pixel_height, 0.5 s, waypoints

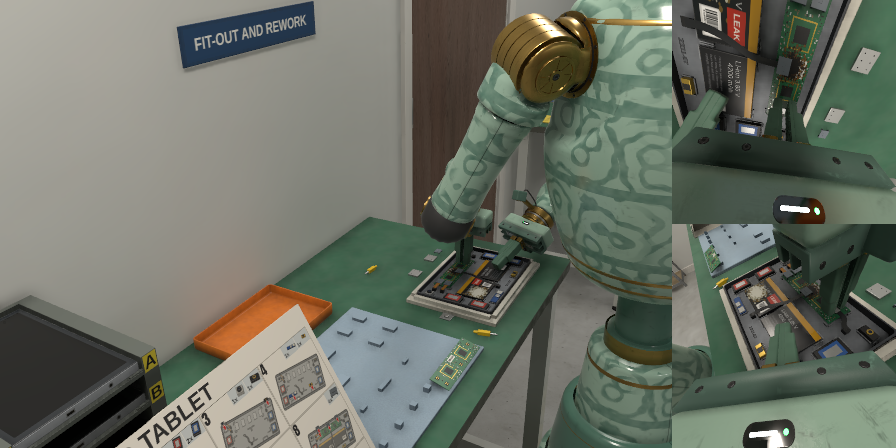R 328 684 1250, -72 49 -49, -56 0 83, 0. L 256 687 1290, -1 100 0, -84 -1 54, 7. Base. Camera 717, -2 41 91, 100 5 0

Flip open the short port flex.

R498264028501500499500 L464251042505502506496 B500500500
